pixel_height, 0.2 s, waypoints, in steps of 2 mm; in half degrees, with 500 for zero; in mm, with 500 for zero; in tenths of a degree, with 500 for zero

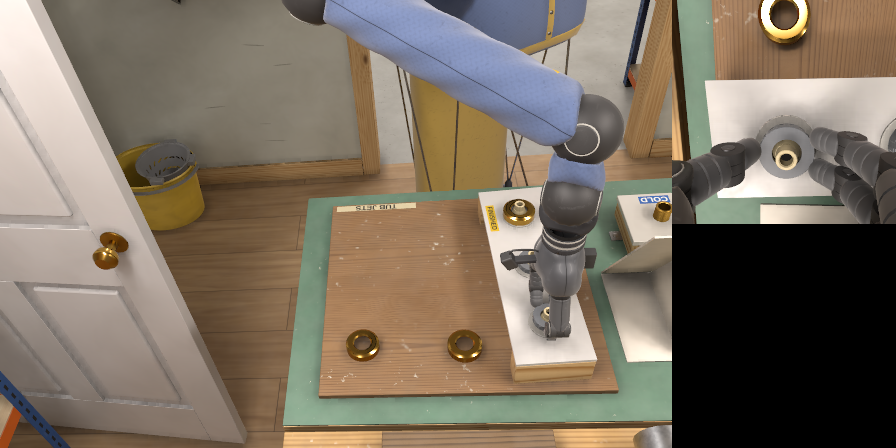R 235 899 637, 0 100 1, 8 -1 100, 42, tips 0 -32 176, 15 32 178, -15 33 178. Base. Camera 1880, -9 71 70, 99 13 0

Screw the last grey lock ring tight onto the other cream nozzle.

R548312490499592500486t500505499i500495499m500497500 B500500500
